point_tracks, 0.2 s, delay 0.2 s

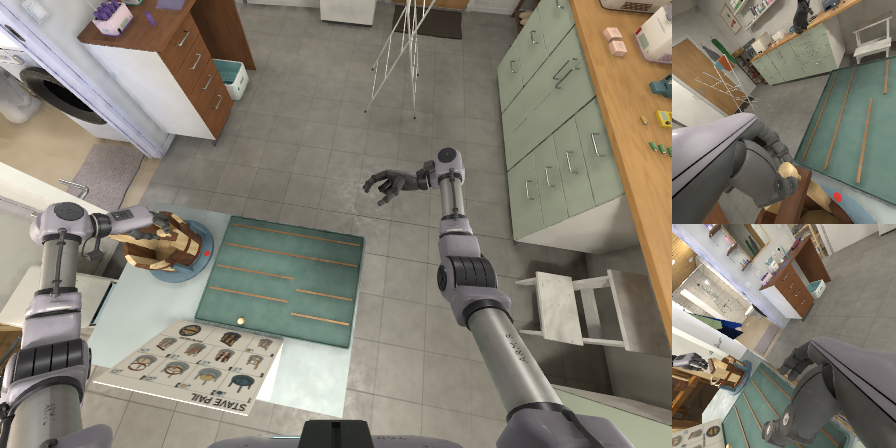R 120 -93 755, -78 62 9, -43 -64 64, 64, tips 14 7 124, 24 86 125, 5 86 126, -11 40 66, -27 38 59. L -552 27 754, 1 37 93, -74 63 -24, 15, tips 15 -31 124, 22 -61 126, 5 -61 125, -12 -43 56, -28 -40 51. Base. Head 0 69. Camera 999, 0 -36 -93
0: (403.9, 169.0, 0.744)
1: (380.6, 201.2, 0.728)
2: (366.3, 186.3, 0.782)
3: (0.014, 0.007, 0.124)
4: (0.024, 0.086, 0.125)
5: (0.005, 0.086, 0.126)
6: (-0.011, 0.040, 0.066)
7: (-0.027, 0.038, 0.059)
10: (128.4, 216.5, 0.643)
11: (154.2, 235.0, 0.750)
12: (164.5, 227.9, 0.759)
13: (0.015, -0.031, 0.124)
14: (0.022, -0.061, 0.126)
15: (0.005, -0.061, 0.125)
16: (-0.012, -0.043, 0.056)
17: (-0.028, -0.040, 0.051)
base: (0.000, 0.000, 0.000)
head: (0.001, 1.200)

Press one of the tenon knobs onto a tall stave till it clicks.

0: (403.9, 168.9, 0.744)
1: (380.7, 201.3, 0.728)
2: (366.3, 186.2, 0.782)
3: (0.015, 0.007, 0.124)
5: (0.005, 0.087, 0.126)
10: (129.8, 217.0, 0.646)
11: (157.4, 233.8, 0.755)
12: (163.2, 229.8, 0.760)
13: (0.016, -0.043, 0.121)
14: (0.021, -0.053, 0.124)
15: (0.005, -0.058, 0.124)
16: (-0.012, -0.042, 0.056)
17: (-0.028, -0.040, 0.052)
